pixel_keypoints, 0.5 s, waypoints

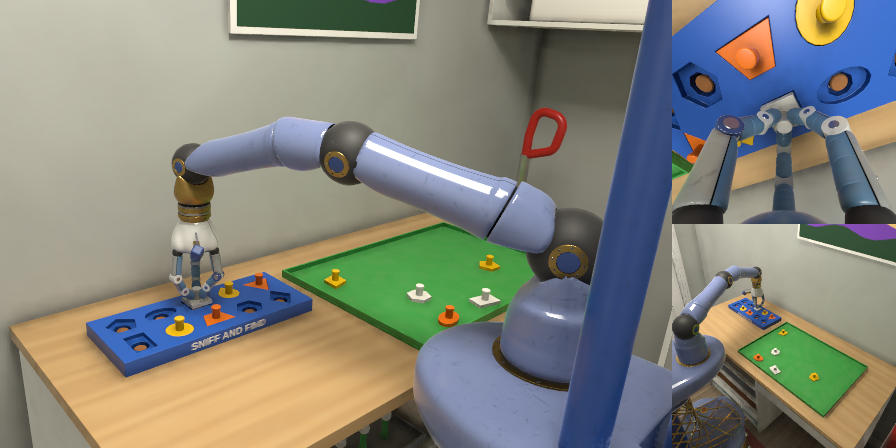R -270 129 1132, -5 94 33, -97 -13 23, 10, tips 0 -12 146, 11 6 146, -12 7 146. Base. Camera 553, 5 -95 -32

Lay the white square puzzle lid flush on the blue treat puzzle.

R359518503365605503356603502t500508496i489495494m510494494 B500500500
